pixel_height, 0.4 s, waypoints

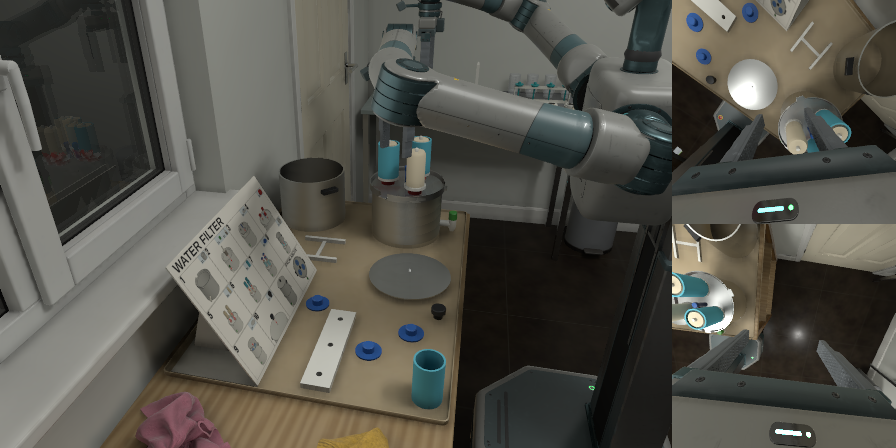R 268 386 1659, 0 100 0, 25 0 97, 128. L 136 475 1257, -1 100 1, -56 -1 83, 75. Base. Camera 790, -1 48 88, 100 3 0

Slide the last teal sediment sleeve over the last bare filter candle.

R425072404500500500500 L403191267499500499500 B500500500
